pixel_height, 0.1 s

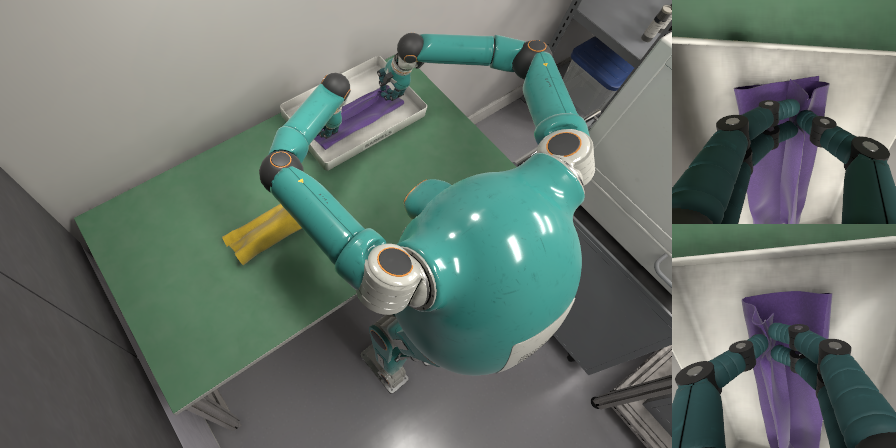R 184 1156 1022, -13 97 21, 55 24 -80, 1, tips 0 -23 144, 12 -5 144, -12 -5 144. L -9 1159 885, -13 97 20, -56 -24 80, 0, tips 0 21 144, 12 6 144, -12 7 144. Base. Camera 1201, 2 89 45, 100 -2 0

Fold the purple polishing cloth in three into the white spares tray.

R389098037501500501499t500506498i500498499m500498499 L325134036501500501501t500497499i500503499m500502499 B500500500
